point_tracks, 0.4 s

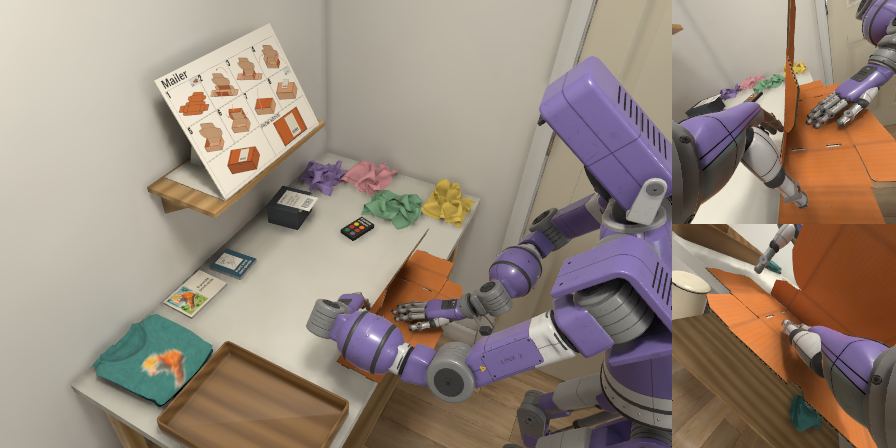R 253 297 1410, -20 72 67, -94 -34 9, 30, tips 55 104 74, 27 143 98, 4 155 100, -18 144 98. L 68 256 1319, 29 66 69, -19 75 -64, 96, tips 15 12 123, 21 -100 125, 3 -106 126, -12 -107 122. Base. Camera 1875, 1 -77 -64
0: (442.7, 305.2, 1.330)
1: (436.6, 335.4, 1.408)
2: (419.1, 328.9, 1.412)
3: (0.055, 0.104, 0.074)
4: (0.027, 0.143, 0.098)
5: (0.004, 0.155, 0.100)
6: (-0.018, 0.144, 0.098)
10: (348.6, 296.8, 1.237)
11: (357.9, 343.8, 1.282)
12: (365.0, 304.2, 1.356)
13: (0.015, 0.012, 0.123)
14: (0.021, -0.100, 0.125)
15: (0.003, -0.106, 0.126)
16: (-0.012, -0.107, 0.122)
base: (0.000, 0.000, 0.000)

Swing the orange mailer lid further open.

0: (441.0, 308.6, 1.340)
1: (436.7, 338.5, 1.417)
2: (424.1, 334.6, 1.422)
3: (0.056, 0.104, 0.074)
4: (0.027, 0.136, 0.105)
5: (0.006, 0.137, 0.117)
6: (-0.017, 0.136, 0.107)
10: (358.7, 298.8, 1.239)
11: (353.1, 344.9, 1.290)
12: (370.8, 308.4, 1.359)
14: (0.022, -0.091, 0.127)
